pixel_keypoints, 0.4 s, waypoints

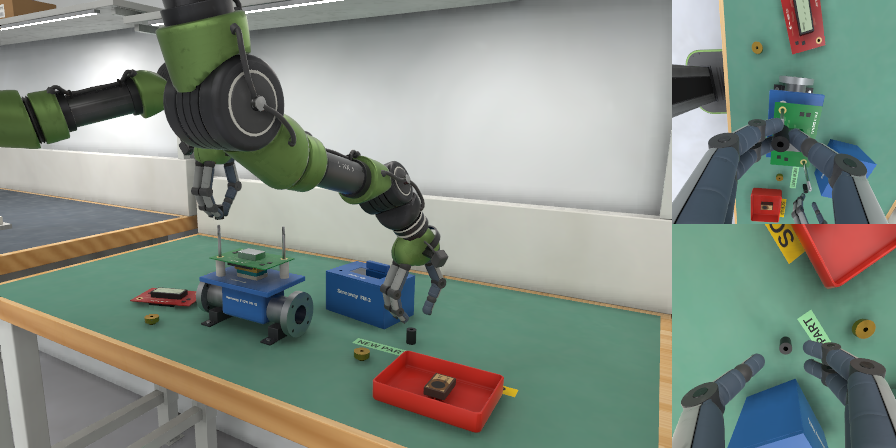R 140 153 915, 0 98 21, -88 10 -46, 42, tips 0 -30 146, 12 29 146, -12 29 146. L -221 -29 967, 0 98 21, 53 -17 83, 7, tips 0 13 145, 12 -9 146, -12 -13 146. Base. Camera 404, 0 -98 -21

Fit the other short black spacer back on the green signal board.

R579538503588630501563638505t500505500i500496500m500495500 L380384505386477499379480505t500494498i500506498m500508497 B500500500
